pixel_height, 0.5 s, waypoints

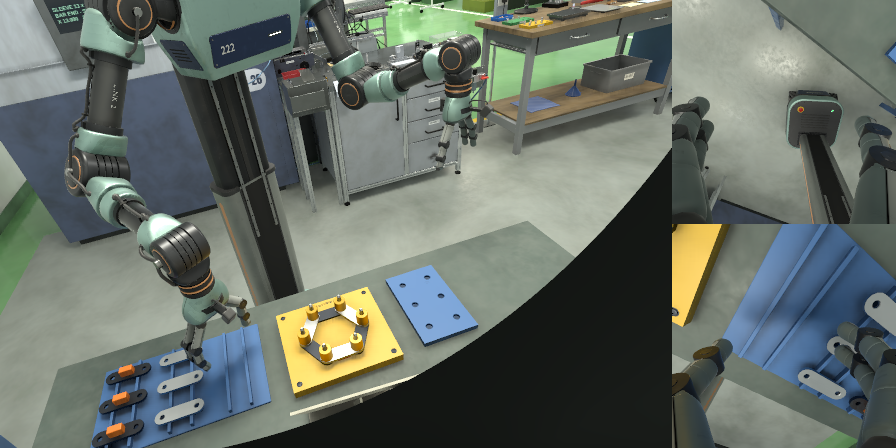R -306 605 498, 0 100 1, -59 0 -81, 95, tips 0 -57 146, 12 56 147, -12 55 147. L 240 470 916, 0 100 0, -67 0 -74, 126, tips 0 75 145, 12 -74 147, -12 -74 147. Base. Camera 680, -8 58 81, 99 14 0

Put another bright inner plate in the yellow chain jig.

R173371052499573500501t500500500i500500500m500500501 L454151210 B500500500
